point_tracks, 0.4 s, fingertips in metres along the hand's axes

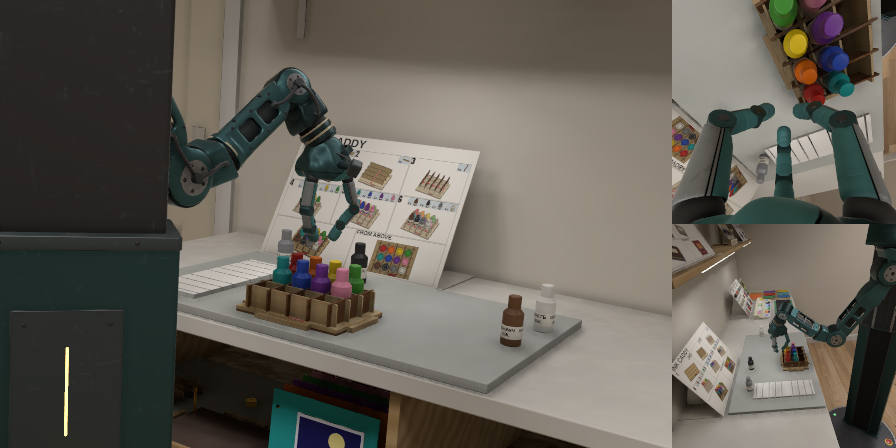R -27 13 1484, -7 98 17, -100 -6 -5, 26, tips 0 -22 152, 18 11 152, -18 11 152. Base. Camera 405, 7 -98 -17
0: (324.1, 160.3, 1.464)
1: (332.8, 231.5, 1.485)
2: (305.7, 229.8, 1.483)
3 thumb: (0.000, -0.022, 0.152)
4 index: (0.018, 0.011, 0.152)
5 middle: (-0.018, 0.011, 0.152)
base: (0.000, 0.000, 0.000)

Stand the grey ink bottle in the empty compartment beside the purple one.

0: (307.6, 156.1, 1.561)
1: (316.0, 222.7, 1.585)
2: (290.2, 221.4, 1.579)
3 thumb: (0.000, -0.021, 0.152)
4 index: (0.019, 0.010, 0.152)
5 middle: (-0.019, 0.011, 0.152)
